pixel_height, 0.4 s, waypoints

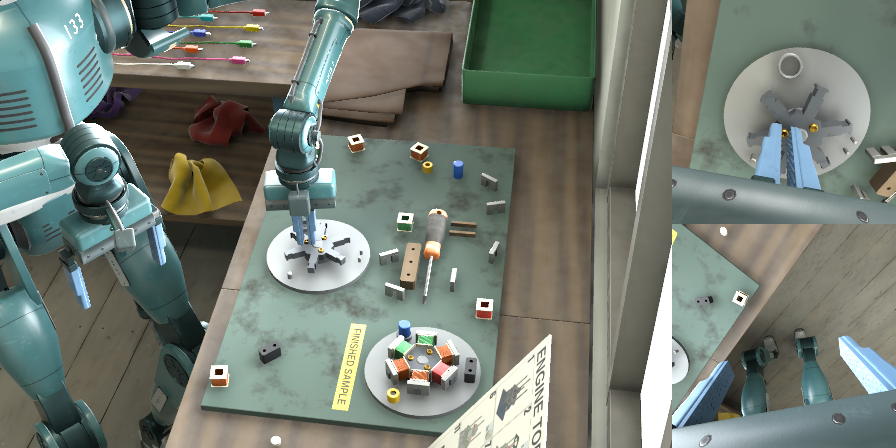R -341 1044 1070, 0 100 0, -76 0 -65, 110. L -111 1242 1350, 3 100 -5, 100 -3 -3, 8. Base. Camera 1301, -3 67 74, 100 5 0

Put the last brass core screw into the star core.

R120275256 L305235059500499501515 B500500500
